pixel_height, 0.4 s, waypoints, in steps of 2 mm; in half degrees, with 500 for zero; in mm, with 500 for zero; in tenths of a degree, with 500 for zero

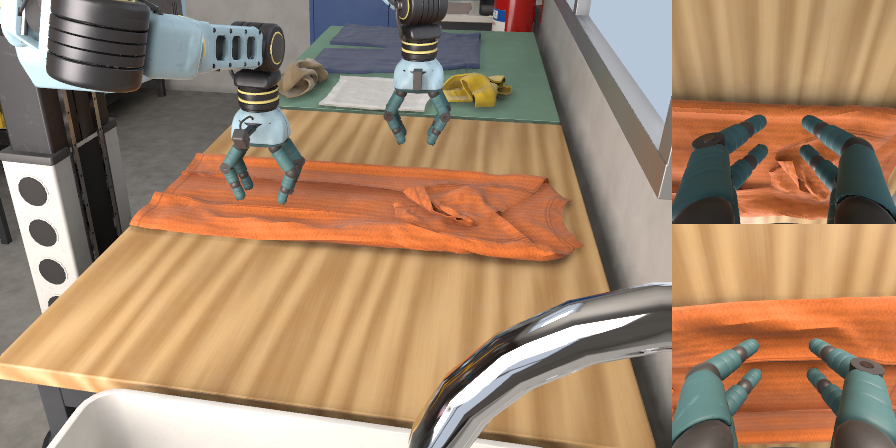R -115 437 938, 0 100 0, -97 0 23, 51, tips 19 -34 131, 19 34 131, -19 34 131, -19 -34 131. L 139 408 1103, 2 100 0, 99 -2 -15, 36, tips 18 26 131, 19 -26 131, -19 -26 131, -19 26 131. Base. Camera 1335, 0 47 88, 100 1 0

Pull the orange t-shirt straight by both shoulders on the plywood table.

R272179452500501500501t500501500i500500500m500501500r500500500 L416131463500491502500t500500500i500500500m500500500r500500500 B500500500
